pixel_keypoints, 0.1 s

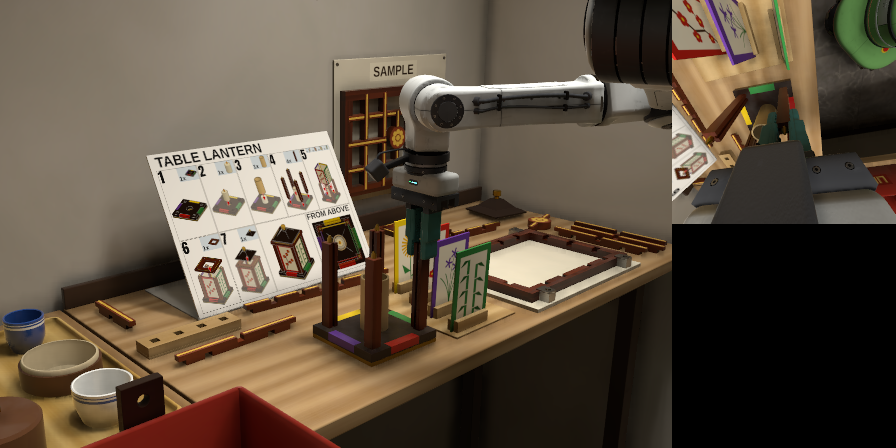R 133 37 1147, -1 96 28, 64 22 -73, 17. Base. Camera 511, 0 -96 -28

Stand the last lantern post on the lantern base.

R588425501580536496589541507
